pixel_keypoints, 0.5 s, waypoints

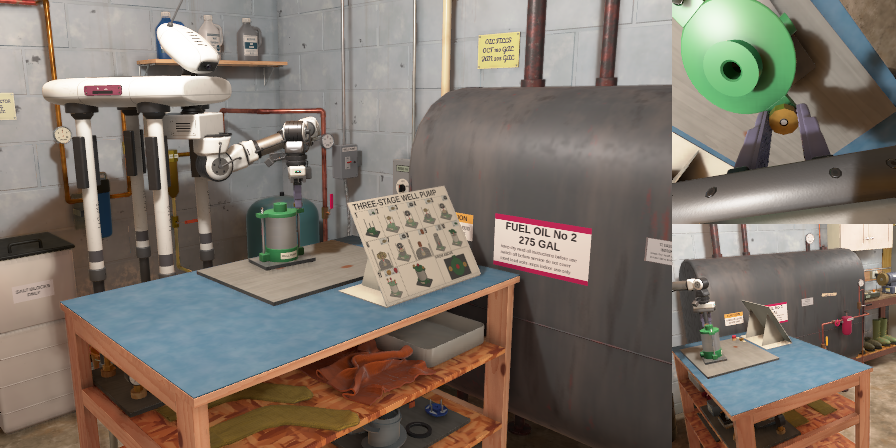R -120 -66 1931, 2 98 22, -14 -21 97, 28. Base. Camera 542, -1 -98 -21

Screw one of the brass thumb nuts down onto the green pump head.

R460411500456468507467467494
